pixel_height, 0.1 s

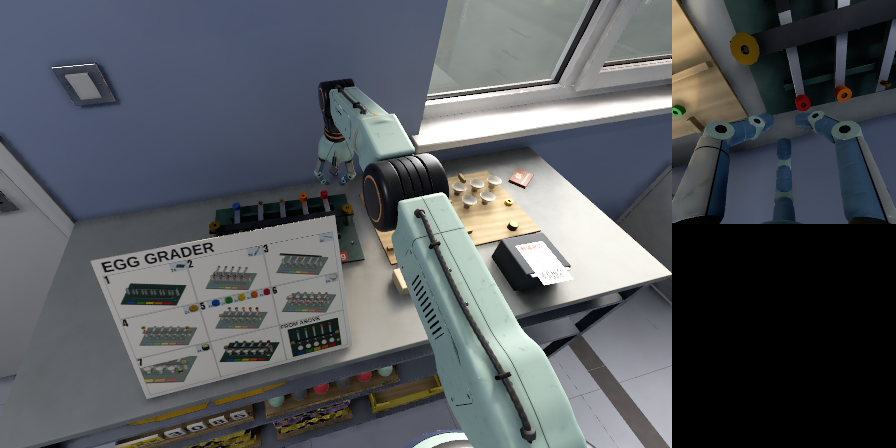R -3 590 708, -3 99 10, -84 -8 54, 29, tips 0 -22 146, 20 11 146, -19 11 146. Base. Head -15 48. Camera 704, 0 74 67, 100 0 0

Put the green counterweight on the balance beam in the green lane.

R355175116498504500503t500499500i501501501m499500500 B500500500
